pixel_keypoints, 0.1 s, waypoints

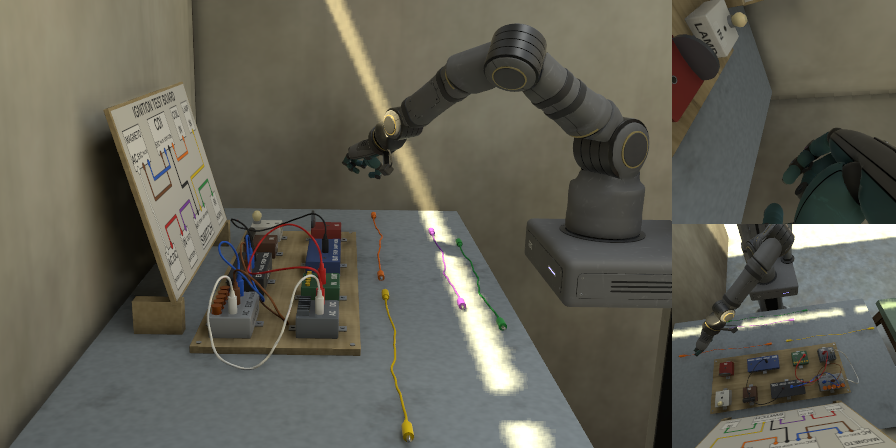R 64 -108 1685, 16 60 79, -88 -28 39, 12, tips 14 22 91, 14 57 92, 5 36 62. Base. Camera 470, 1 -97 -26

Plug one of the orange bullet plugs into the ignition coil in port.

R525367544536418547525414543t500499500i500500500m500500500 B500500500
